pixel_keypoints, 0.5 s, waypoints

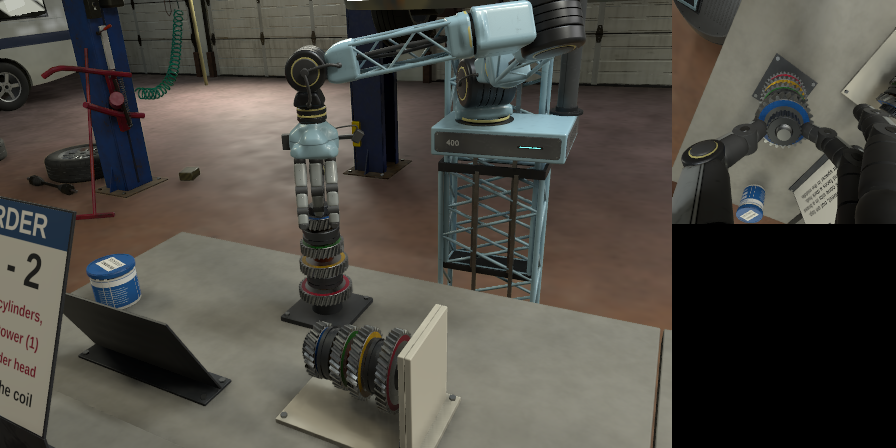R -36 -47 1216, 6 92 40, 2 40 -92, 42, tips 0 -34 176, 30 95 176, 0 32 178, -30 101 174. Base. Camera 1628, -7 -92 -40

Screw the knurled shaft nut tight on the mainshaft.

R478372494482446501482465488t500490500i500516491m500509499r500514491 B500500500
